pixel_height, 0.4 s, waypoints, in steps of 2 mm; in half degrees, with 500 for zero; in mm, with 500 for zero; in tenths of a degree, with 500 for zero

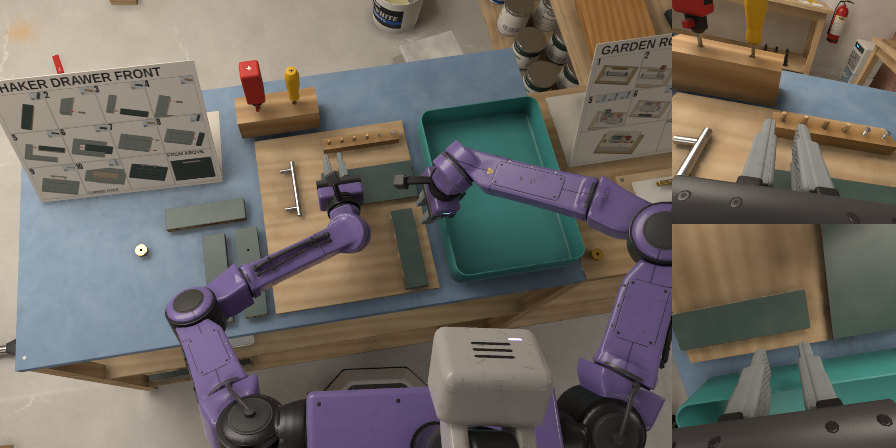R 185 1111 425, -14 99 -2, -16 0 99, 30. L -12 1137 553, -16 33 93, 99 0 17, 20. Base. Camera 2066, 0 94 34, 100 0 0

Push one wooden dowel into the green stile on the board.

R425210477500500500500 L328142455503501501500 B500500500
